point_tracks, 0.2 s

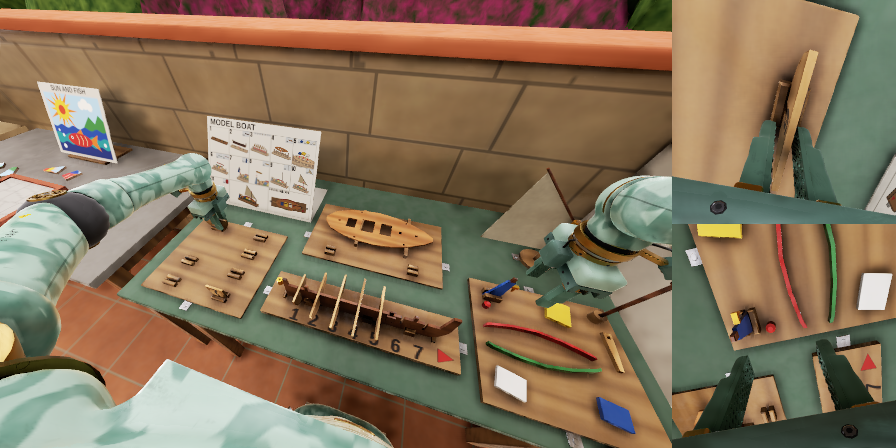R 397 121 435, 0 68 74, -28 71 -65, 55. L -380 -1 744, -1 68 73, 28 -70 65, 16. Base. Head 17 47. Camera 571, 0 -68 -73
0: (591.0, 248.5, 0.347)
1: (533.5, 268.9, 0.459)
2: (545.7, 303.2, 0.411)
10: (205.5, 194.7, 0.656)
11: (223.9, 218.8, 0.756)
12: (217.1, 226.5, 0.732)
base: (0.000, 0.000, 0.000)
head: (0.299, 0.824)

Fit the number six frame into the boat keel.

0: (591.1, 248.5, 0.347)
1: (533.5, 269.0, 0.460)
2: (545.7, 303.3, 0.411)
10: (205.4, 194.8, 0.655)
11: (222.4, 220.5, 0.750)
12: (218.6, 224.8, 0.737)
